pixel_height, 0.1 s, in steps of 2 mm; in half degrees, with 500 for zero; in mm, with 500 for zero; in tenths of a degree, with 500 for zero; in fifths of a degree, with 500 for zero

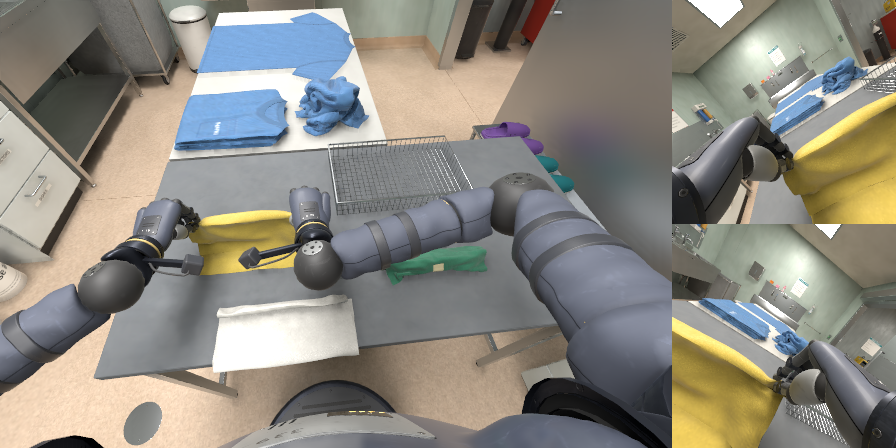R -78 484 380, -14 85 51, -9 -52 85, 0, tips 17 41 125, 24 53 127, 2 49 125, -13 47 122, -28 49 110. L -300 483 351, 3 85 52, 9 51 -85, 0, tips 14 -40 125, 20 -53 126, 3 -50 125, -13 -47 122, -28 -49 110. Base. Head -6 54. Camera 1441, 0 81 58, 100 0 0

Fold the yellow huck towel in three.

R300220472504500500500t502534483i495480491m503491495r500499500l501501500 L194231472505500500500t505466482i500519491m503509495r500499499l500499500 B500500500 E499500
